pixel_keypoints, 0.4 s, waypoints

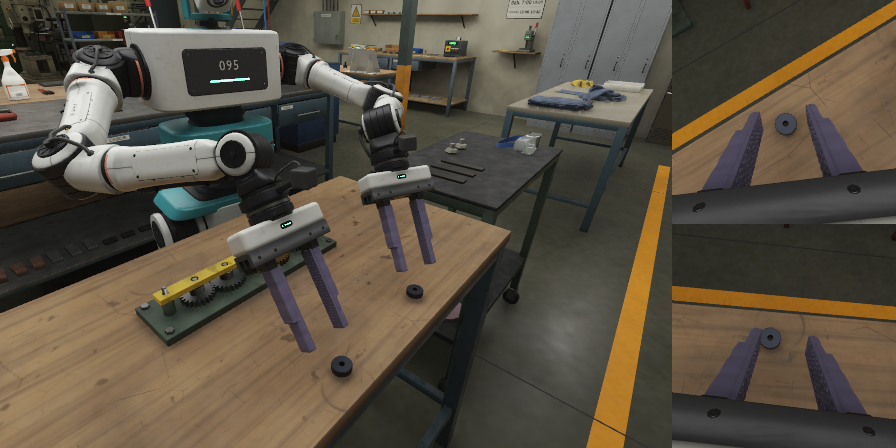R -19 145 502, 40 92 4, -70 33 -64, 50. L 142 67 662, 23 97 -7, -91 19 -37, 50. Base. Camera 443, 2 -88 -48

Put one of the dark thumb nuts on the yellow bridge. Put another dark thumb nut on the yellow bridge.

R459538510512637511477677511 L561458502561560501593547501 B500500500
